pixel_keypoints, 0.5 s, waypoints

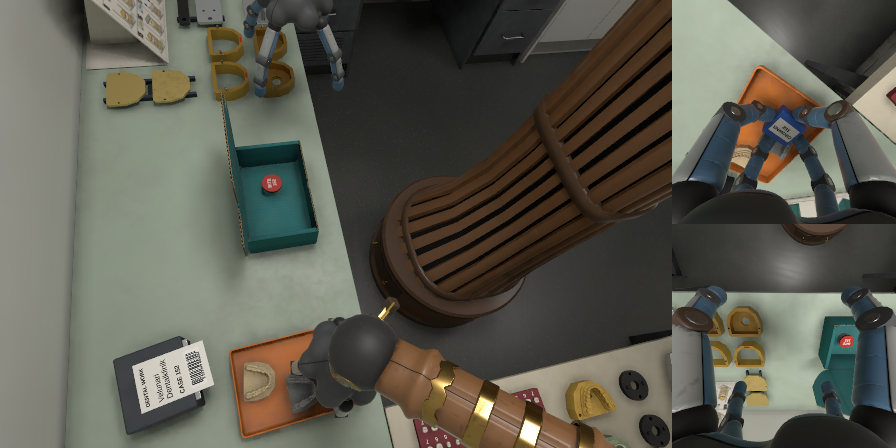R -88 -342 785, -12 39 91, -54 75 -39, 195, tips 0 -110 179, 110 0 179, 0 109 179, -110 0 179. L -3 257 691, -12 40 91, 99 -1 14, 42, tips 0 31 179, 30 0 179, 0 -31 179, -32 0 179. Base. Camera 1624, 12 -39 -91

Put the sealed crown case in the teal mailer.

R458168500484207498425296501t500500500i500500500m500500500r500500500 L500639421504661430476657436t500485493i479500490m500521489r520500490 B500500500
